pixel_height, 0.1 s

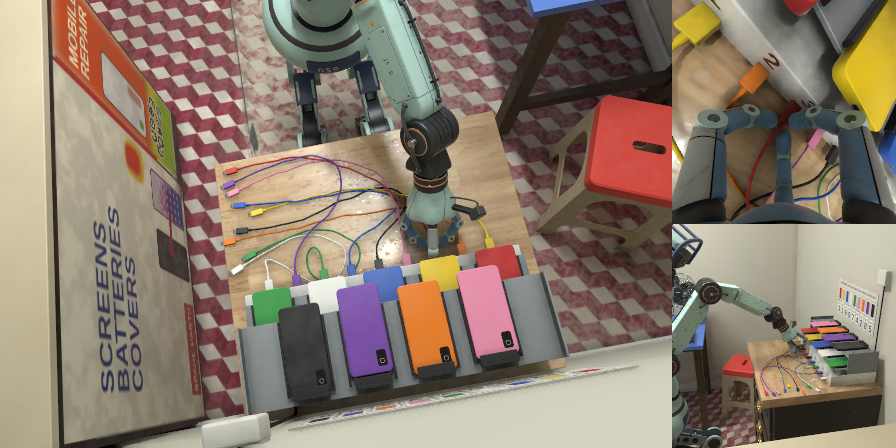R 111 1036 244, 7 80 -60, -89 -23 -40, 16, tips 0 -16 133, 13 8 132, -14 8 133. Base. Camera 1054, -7 96 28, 100 7 0

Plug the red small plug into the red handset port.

R431248019500501500502t500500500i503501501m500500500 B500500500
